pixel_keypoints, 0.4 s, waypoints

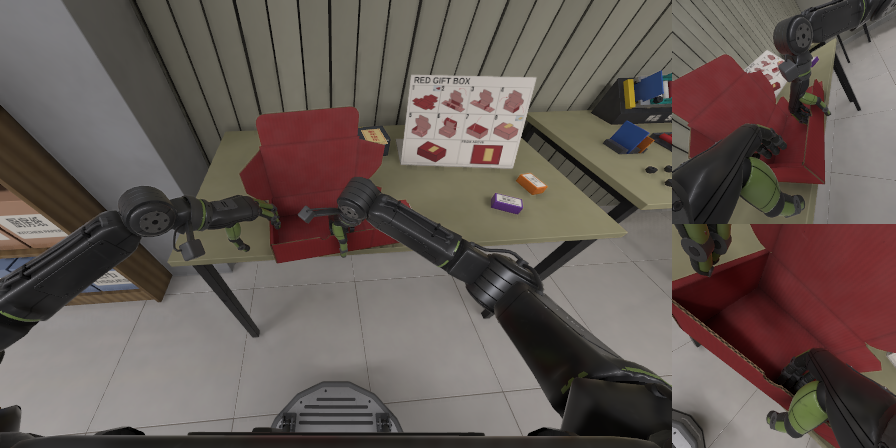R 10 57 656, 5 82 57, -27 -54 80, 40, tips 15 15 125, 21 68 124, 4 72 124, -12 71 122, -28 72 109. L -175 26 563, 18 53 83, -74 63 -24, 69, tips 15 -5 124, 21 -89 125, 4 -89 125, -12 -89 122, -28 -91 108. Base. Head 0 49. Camera 1332, 0 -66 -75

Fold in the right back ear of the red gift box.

R505457428513541393501501472t501473498i500540499m500535501r500536500l500531493 L432452535427516527464490527t500500500i500500500m500500501r500500500l500500500 B500500500 E501500
